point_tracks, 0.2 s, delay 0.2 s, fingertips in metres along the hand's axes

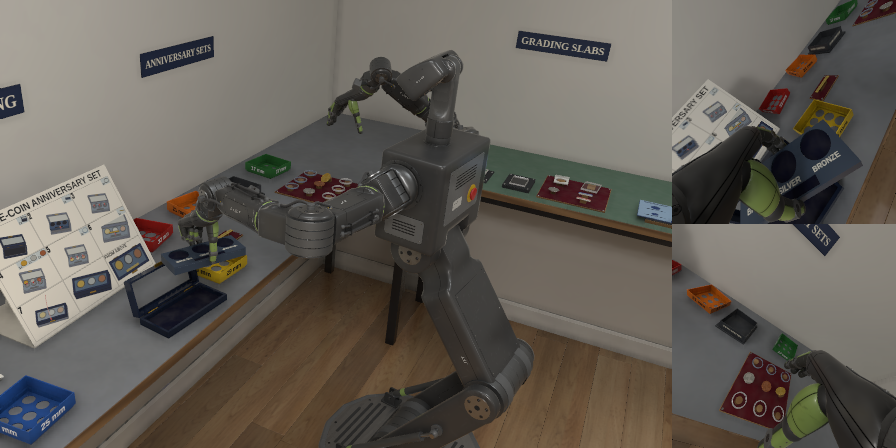R 29 -315 2125, -6 89 45, -82 -30 48, 96, tips 15 -12 123, 21 106 124, 4 106 125, -13 107 122, -28 104 102. L -322 65 1615, -6 90 44, 60 38 -70, 71, tips 15 -4 125, 23 -90 126, 6 -90 125, -10 -42 56, -22 -41 51. Base. Camera 944, 6 -89 -45
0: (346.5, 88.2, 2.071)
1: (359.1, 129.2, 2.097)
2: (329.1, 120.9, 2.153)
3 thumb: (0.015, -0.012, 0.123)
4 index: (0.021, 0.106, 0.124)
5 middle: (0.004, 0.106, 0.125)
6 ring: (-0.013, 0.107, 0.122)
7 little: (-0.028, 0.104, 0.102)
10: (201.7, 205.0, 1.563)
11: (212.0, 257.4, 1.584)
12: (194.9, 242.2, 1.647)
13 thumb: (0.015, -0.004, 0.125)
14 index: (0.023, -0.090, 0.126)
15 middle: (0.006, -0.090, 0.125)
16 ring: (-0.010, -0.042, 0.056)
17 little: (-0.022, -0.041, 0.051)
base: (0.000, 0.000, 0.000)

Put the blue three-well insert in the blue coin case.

0: (346.3, 88.3, 2.072)
1: (358.8, 129.2, 2.098)
2: (328.9, 121.0, 2.154)
10: (197.2, 214.7, 1.548)
11: (209.7, 264.9, 1.580)
12: (187.9, 254.6, 1.619)
13 thumb: (0.015, -0.026, 0.123)
14 index: (0.023, -0.080, 0.126)
15 middle: (0.006, -0.078, 0.124)
16 ring: (-0.010, -0.041, 0.057)
17 little: (-0.021, -0.041, 0.051)
